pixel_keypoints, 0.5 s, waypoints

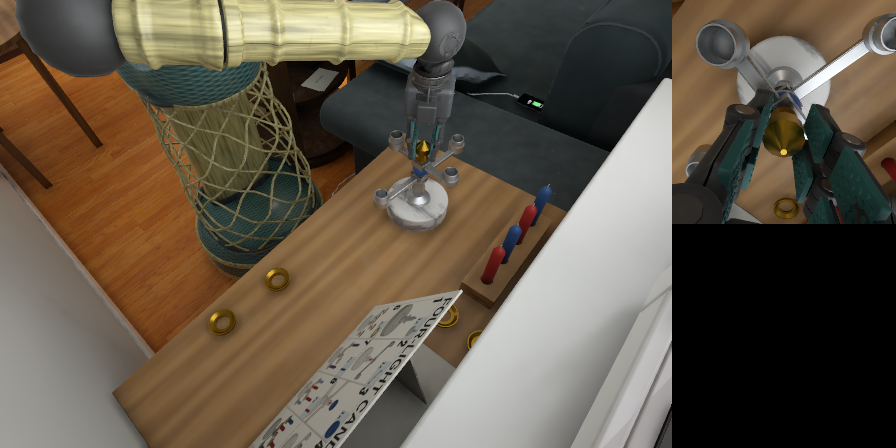R 175 -156 792, 9 59 80, 97 14 -21, 27. Base. Camera 752, -9 -60 -80

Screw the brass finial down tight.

R591306499581372508589393489 B500500500
